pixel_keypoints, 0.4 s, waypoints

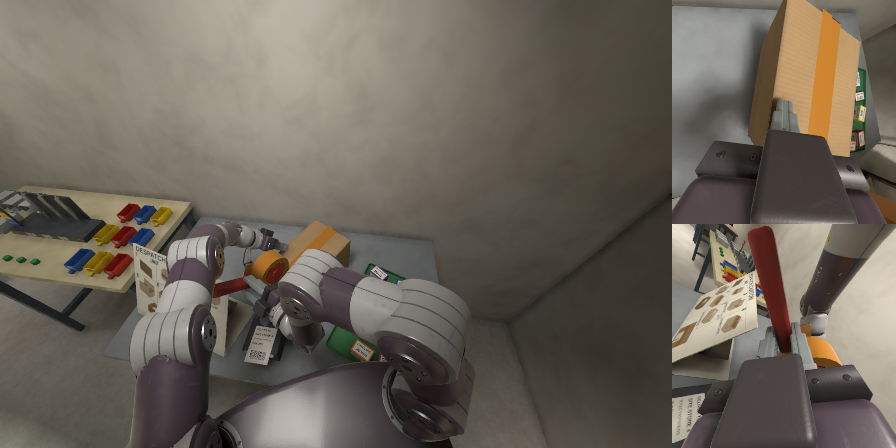R -243 167 690, -79 -43 43, 38 -90 -21, 22. L -195 87 940, 59 26 77, 75 18 -64, 0. Base. Camera 956, 0 -69 -73

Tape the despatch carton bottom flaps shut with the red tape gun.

R446626532415597527417583530 L422524506451536501446533509 B500500500
